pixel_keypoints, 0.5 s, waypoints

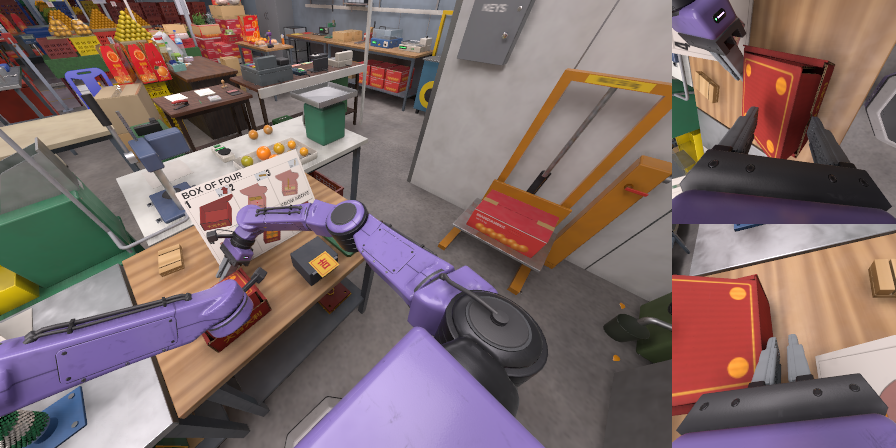R -354 165 704, -51 84 17, -69 -52 50, 15. L -268 213 570, -36 33 87, 61 79 -5, 70. Base. Head -38 46. Camera 1480, 0 -69 -72

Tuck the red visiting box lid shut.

R404530498390584495384570502 L383607485401638482378591491 B500500500
